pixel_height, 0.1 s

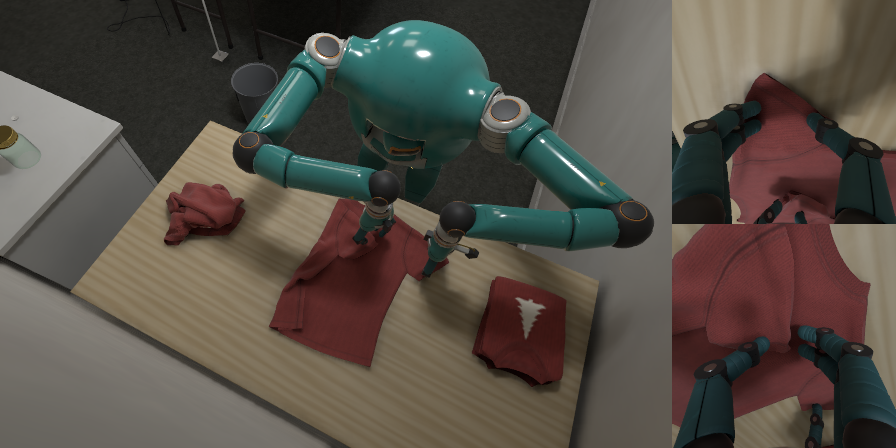R 104 912 421, 0 100 1, 80 -1 60, 31, tips 0 -25 145, 12 23 147, -12 23 147. L 256 932 360, 0 100 1, -45 0 -89, 50, tips 0 34 146, 12 -33 147, -12 -33 146. Base. Camera 950, 1 90 44, 100 -1 0

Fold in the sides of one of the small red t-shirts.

R371230067500497500507t500496500i500504500m500504500 L430259017500500500501t500500499i500500500m500499501 B500500500
